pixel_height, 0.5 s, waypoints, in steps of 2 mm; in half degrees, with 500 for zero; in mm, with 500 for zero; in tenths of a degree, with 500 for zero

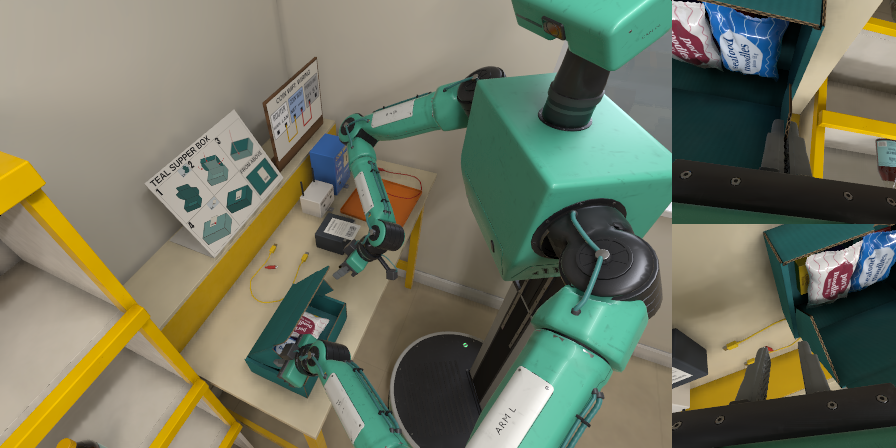R -43 888 649, -60 80 8, -42 -23 -88, 30. L -198 914 399, -65 70 31, -42 1 -91, 2. Base. Camera 1931, -5 73 68, 100 6 0

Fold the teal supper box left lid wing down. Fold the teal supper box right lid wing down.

R338266528458498490500 L279359508501501499498 B500500500
